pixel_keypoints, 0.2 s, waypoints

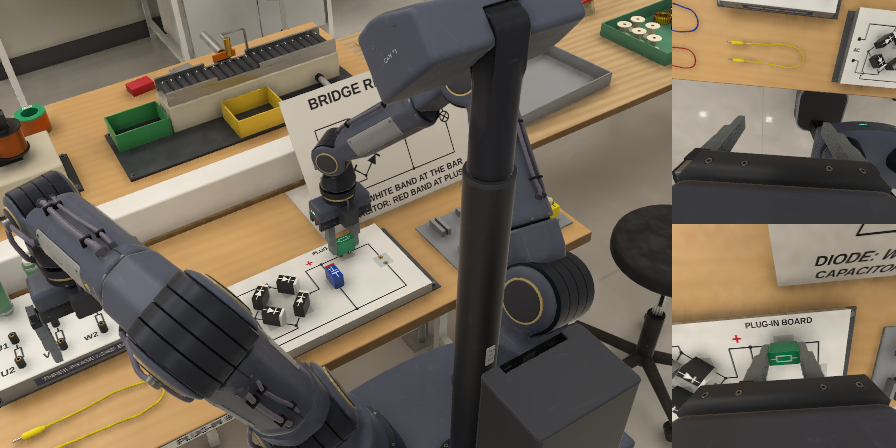R 15 38 1434, 8 75 65, 87 -37 32, 39. L -322 149 979, 8 76 65, 87 -37 33, 110. Base. Camera 1015, -8 -75 -65

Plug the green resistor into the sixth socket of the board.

R502458501496535502517520500 L237567500310632500218691500 B500500500
